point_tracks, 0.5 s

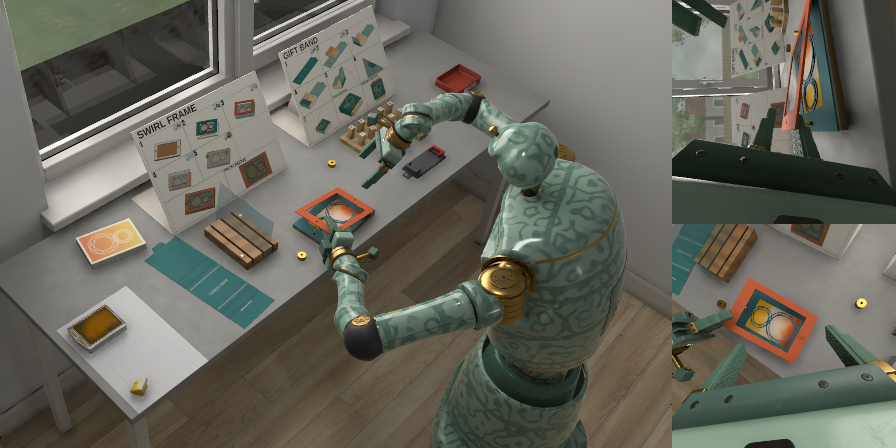R 79 -148 2089, -61 57 56, -3 -72 70, 110. L -21 8 2064, -27 -60 76, -26 80 54, 24. Base. Camera 1542, 9 -70 -71
0: (393.4, 139.8, 2.023)
1: (365.8, 184.4, 2.044)
2: (362.9, 152.0, 2.135)
10: (339.8, 254.3, 1.973)
11: (325.1, 232.6, 2.076)
12: (329.4, 219.2, 2.052)
base: (0.000, 0.000, 0.000)

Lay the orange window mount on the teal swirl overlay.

0: (393.4, 139.9, 2.023)
1: (365.8, 184.5, 2.044)
2: (362.9, 152.1, 2.135)
10: (340.0, 253.9, 1.970)
11: (323.8, 238.8, 2.089)
12: (332.1, 207.3, 2.023)
